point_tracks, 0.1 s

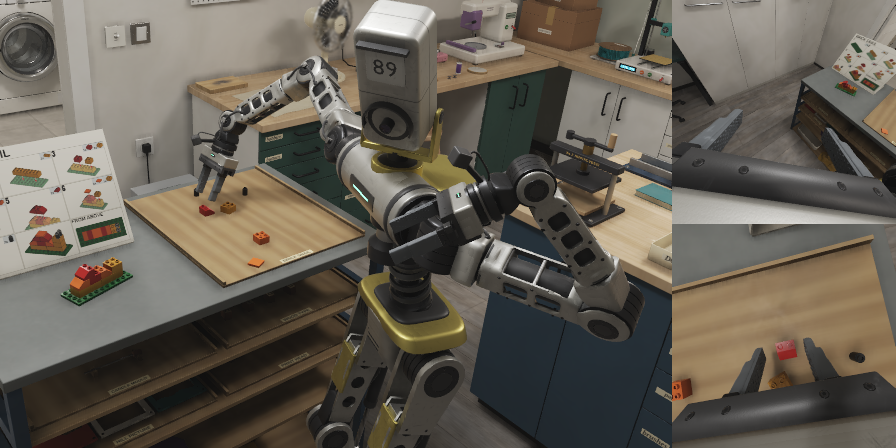R -360 -87 2039, -38 91 18, -66 -40 64, 54. L 94 22 1097, -89 40 22, 7 -35 93, 110. Base. Camera 985, 7 -88 -47
0: (220.7, 151.6, 2.018)
1: (212.7, 196.6, 2.016)
2: (198.4, 186.7, 2.063)
10: (472.8, 204.8, 1.070)
11: (397.7, 222.3, 1.157)
12: (398.6, 254.9, 1.036)
base: (0.000, 0.000, 0.000)

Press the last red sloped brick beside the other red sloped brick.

0: (221.0, 152.0, 2.019)
1: (213.1, 197.0, 2.017)
2: (198.7, 187.0, 2.064)
10: (472.9, 205.0, 1.070)
11: (397.7, 222.5, 1.157)
12: (398.7, 255.0, 1.036)
